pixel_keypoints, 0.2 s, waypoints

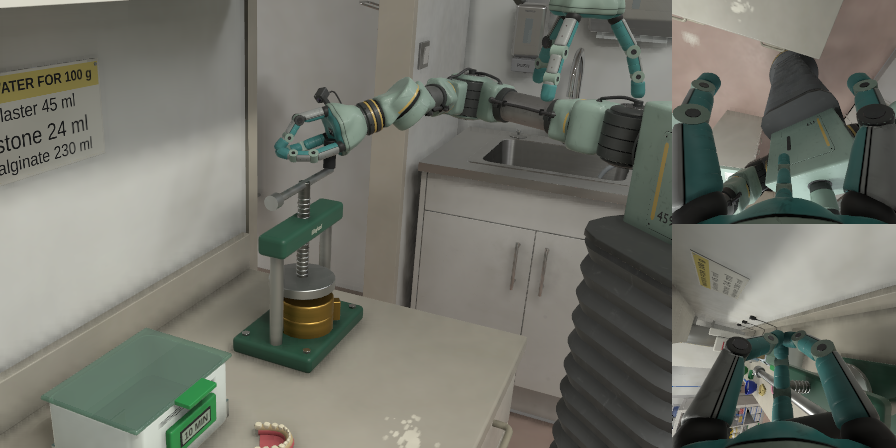R -90 -127 1232, -90 37 -23, 24 86 45, 0, tips 0 -7 146, 3 3 146, -7 0 147. L 326 -191 980, -4 93 36, -33 -35 88, 142, tips 0 82 147, 71 -41 147, -71 -41 147. Camera 643, 4 -93 -36

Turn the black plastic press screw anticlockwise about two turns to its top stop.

R466353488398366482407409494t500521485i474484476m530487476 L749154502
